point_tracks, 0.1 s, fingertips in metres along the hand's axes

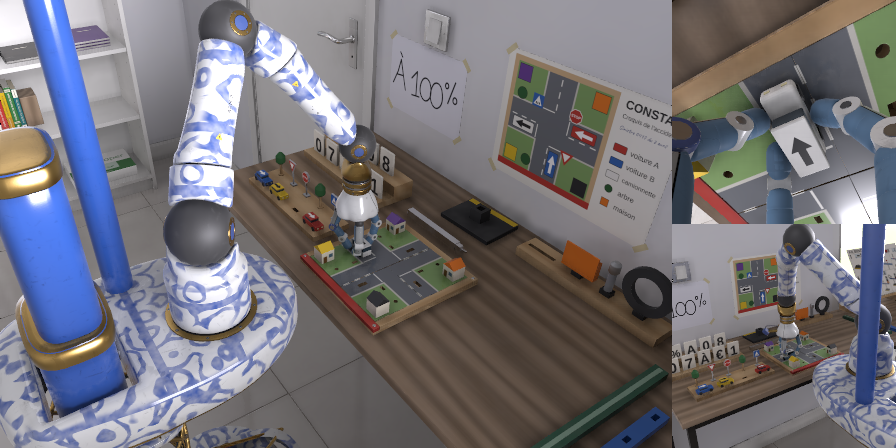R 45 49 1319, 1 82 58, 91 22 -34, 27, tips 0 -20 144, 26 15 148, -15 4 143. Base. Camera 827, 0 -82 -57
0: (355.8, 199.3, 1.250)
1: (345.6, 242.8, 1.327)
2: (365.5, 247.9, 1.311)
3 thumb: (0.000, -0.020, 0.144)
4 index: (0.026, 0.015, 0.148)
5 middle: (-0.015, 0.004, 0.143)
base: (0.000, 0.000, 0.000)

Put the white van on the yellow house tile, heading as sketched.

0: (355.8, 199.3, 1.250)
1: (341.7, 241.8, 1.330)
2: (369.4, 248.9, 1.308)
3 thumb: (0.000, -0.031, 0.146)
4 index: (0.030, 0.017, 0.147)
5 middle: (-0.026, 0.014, 0.146)
